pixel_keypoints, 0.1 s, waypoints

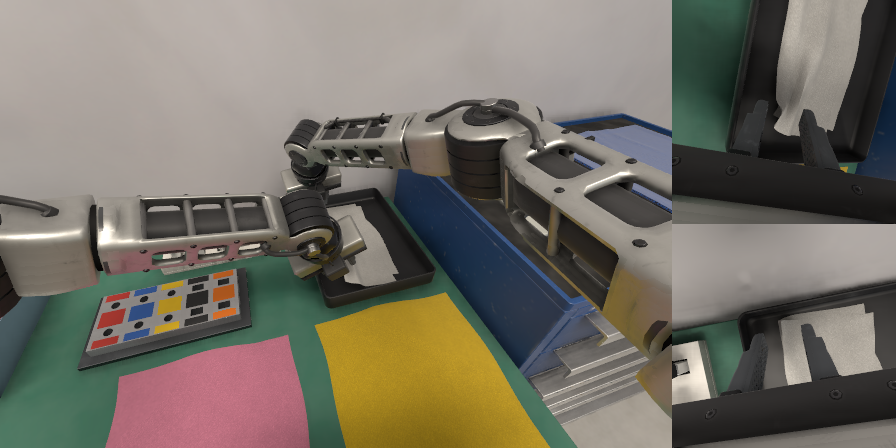R -50 -52 702, -1 39 92, 95 -29 14, 36. L 6 72 556, 22 36 91, 89 -46 -3, 34. Base. Head -20 40. Camera 465, 0 -77 -64

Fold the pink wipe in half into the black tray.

R467392400460449416485439417 L477504366515529392481555394 B500500500 E500501
